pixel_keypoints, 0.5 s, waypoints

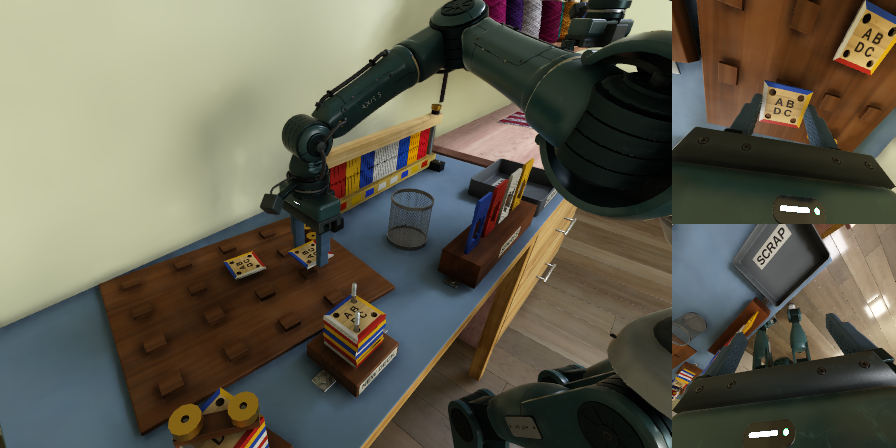R 515 -295 739, -2 84 53, 96 -14 25, 110. L -47 47 635, -2 84 53, -66 -41 63, 58. Base. Camera 439, 2 -84 -53

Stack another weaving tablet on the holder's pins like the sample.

R764194500 L478420277465516304494546300 B500500500
